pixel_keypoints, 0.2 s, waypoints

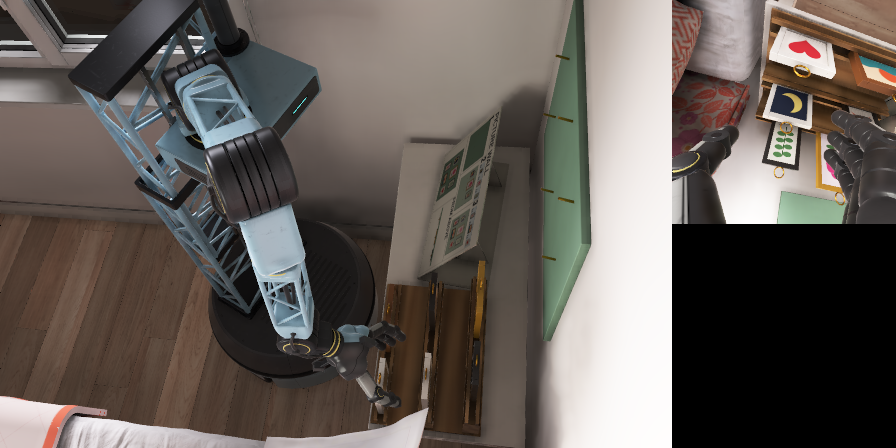R 122 325 1476, 71 41 57, -2 -80 60, 121, tips 0 -73 176, 30 71 178, 0 71 178, -30 71 178. Camera 1674, -14 -48 -86

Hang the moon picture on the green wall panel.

R518692503557762502553671504t500500500i500500500m500500500r500500500
